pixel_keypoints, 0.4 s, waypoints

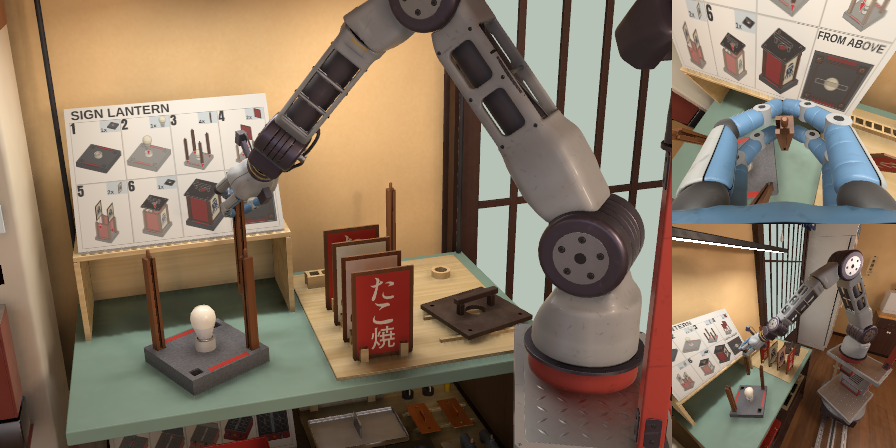R -197 -43 1617, -42 38 82, 81 -25 53, 0, tips 18 -7 144, 18 5 142, -18 14 146, -18 -14 146. Base. Camera 1621, -3 -93 -36

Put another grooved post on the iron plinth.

R391460505364501501372497502t500506497i500492496m500481491r500520491 B500500500
